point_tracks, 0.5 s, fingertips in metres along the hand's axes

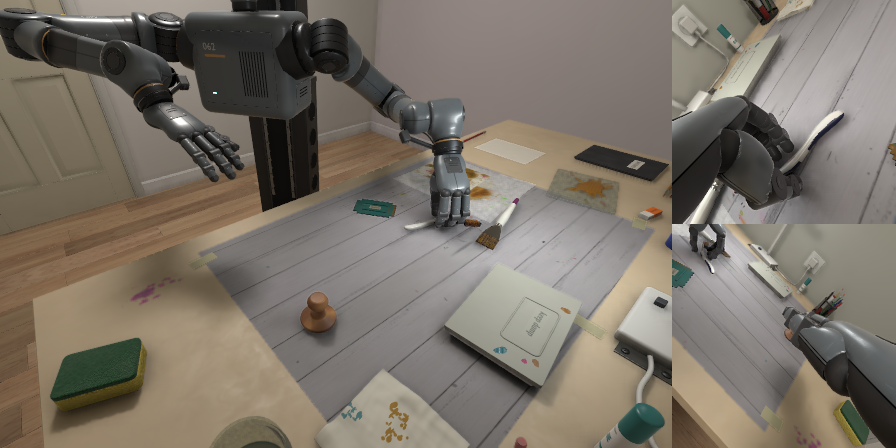R -255 -99 648, 10 86 50, 80 23 -55, 28, tips 58 103 74, 33 142 96, 6 153 101, -22 144 97. L 234 -18 762, -1 82 57, -11 -57 82, 27, tips 17 -25 123, 25 -68 125, 6 -68 124, -15 -69 121. Camera 1187, 0 -82 -57
0: (183.0, 107.6, 0.589)
1: (195.8, 170.0, 0.662)
2: (210.3, 173.7, 0.635)
3 thumb: (0.058, 0.103, 0.074)
4 index: (0.033, 0.142, 0.096)
5 middle: (0.006, 0.153, 0.101)
6 ring: (-0.022, 0.144, 0.097)
10: (448.5, 166.5, 0.694)
11: (434.4, 209.5, 0.782)
12: (441.9, 220.8, 0.743)
13 thumb: (0.017, -0.025, 0.123)
14 index: (0.025, -0.068, 0.125)
15 middle: (0.006, -0.068, 0.124)
16 ring: (-0.015, -0.069, 0.121)

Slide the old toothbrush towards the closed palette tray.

4 index: (0.034, 0.142, 0.097)
5 middle: (0.006, 0.154, 0.101)
10: (448.4, 167.6, 0.695)
11: (434.3, 210.4, 0.783)
12: (441.8, 221.8, 0.744)
15 middle: (0.006, -0.069, 0.124)
